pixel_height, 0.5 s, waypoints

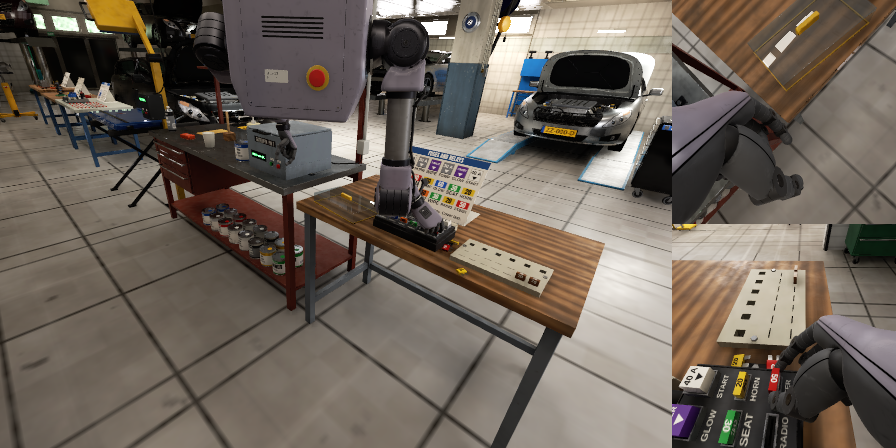R 399 552 1069, 35 82 45, 57 20 -80, 12, tips 14 29 124, 22 67 126, 5 45 62, -12 43 56, -28 41 51. L -235 414 1437, -41 82 -40, -72 -56 -40, 24, tips 15 -20 124, 23 -73 125, 5 -44 74, -11 -40 66, -27 -38 59. Base. Camera 631, 2 46 89, 100 -4 0

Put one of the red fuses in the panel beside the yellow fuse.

R433228077500500500488t502511497i499489497m500500501r500500500l500500500 L281159217500500500501t500500500i500500500m500500501r500500500l500500499
